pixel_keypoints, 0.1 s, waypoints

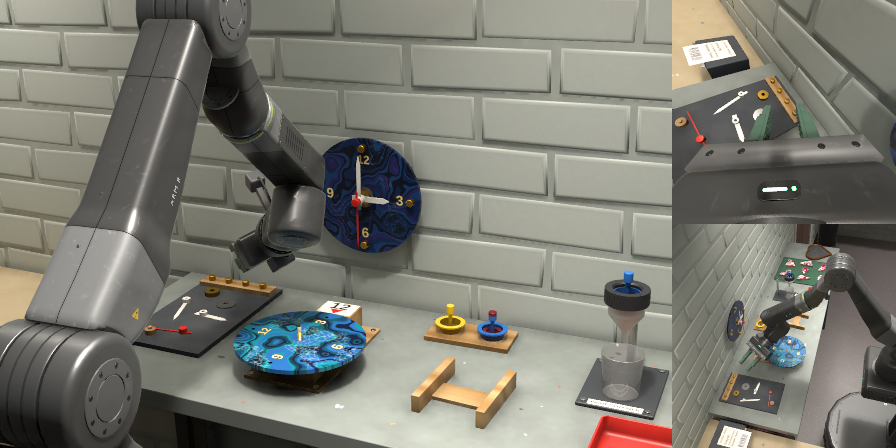R -135 51 1529, -36 26 90, 79 -43 44, 34. Base. Camera 649, -4 -94 -33

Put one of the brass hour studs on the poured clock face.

R428516532396550532425538530 B500500500
